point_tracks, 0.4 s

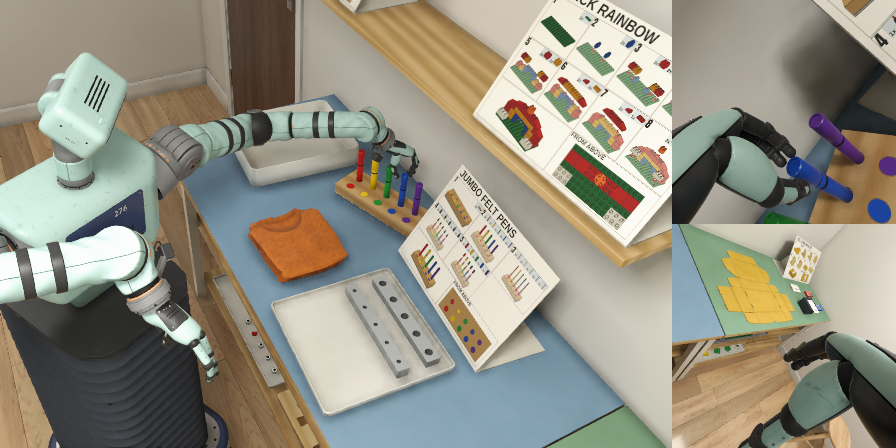R -230 208 1058, -5 74 67, 81 42 -41, 81, tips 13 -10 103, 18 89 104, 3 90 105. L 186 -138 1843, 5 74 67, -96 22 -16, 24, tips 12 -21 105, 18 -58 106, 3 -58 106. Base. Camera 2064, 5 -74 -67
0: (180.1, 305.6, 0.977)
1: (165.8, 339.8, 1.078)
2: (212.0, 372.0, 1.037)
3: (0.013, -0.010, 0.103)
4: (0.018, 0.089, 0.104)
5: (0.003, 0.090, 0.105)
10: (403.3, 136.4, 1.762)
11: (395.1, 174.2, 1.839)
12: (410.4, 170.8, 1.847)
13: (0.012, -0.021, 0.105)
14: (0.018, -0.058, 0.106)
15: (0.003, -0.058, 0.106)
base: (0.000, 0.000, 0.000)

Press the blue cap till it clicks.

0: (180.3, 305.9, 0.977)
1: (166.0, 340.1, 1.078)
2: (212.2, 372.2, 1.037)
10: (410.3, 132.5, 1.755)
11: (397.5, 170.1, 1.831)
12: (412.7, 168.0, 1.841)
